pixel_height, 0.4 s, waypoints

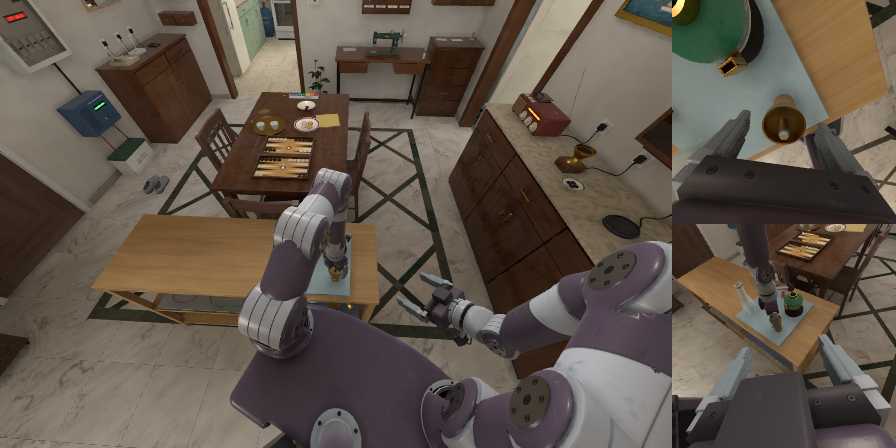R 219 621 227, -53 56 63, 75 -3 66, 94. L -3 893 419, 0 100 0, 70 0 -72, 90. Base. Camera 1007, 0 81 59, 100 0 0

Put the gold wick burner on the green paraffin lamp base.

R412288386500500500500 L334269095500500500500 B500500500
